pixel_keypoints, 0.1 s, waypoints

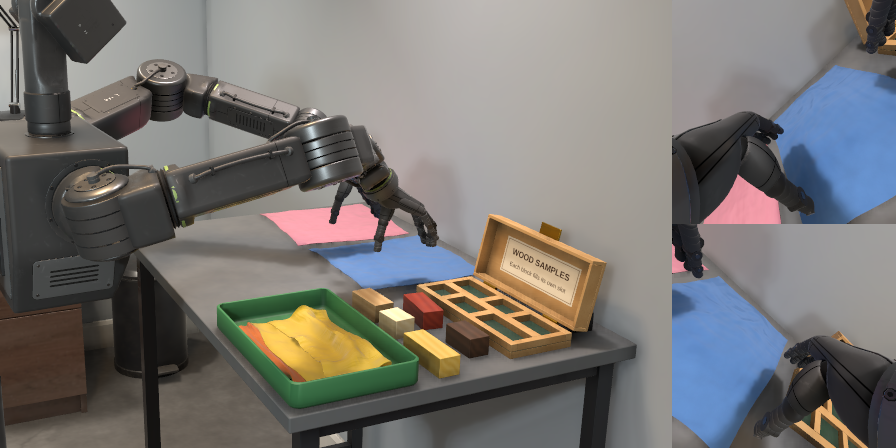R 119 34 1734, 0 96 29, 90 -13 42, 81, tips 12 -10 103, 18 89 104, 3 89 105, -11 90 102, -24 87 86. L 40 -15 1895, -1 96 29, -90 12 -41, 81, tips 12 10 103, 18 -89 104, 3 -90 105, -11 -90 102, -24 -87 86. Base. Camera 1412, 2 -96 -29

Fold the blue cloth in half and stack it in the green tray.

R566431500540533500589521500t500500500i500500500m500500500r500499500l500501500 L520399499496492500541483500t500500500i500500500m500500500r500500500l500500499 B534520500
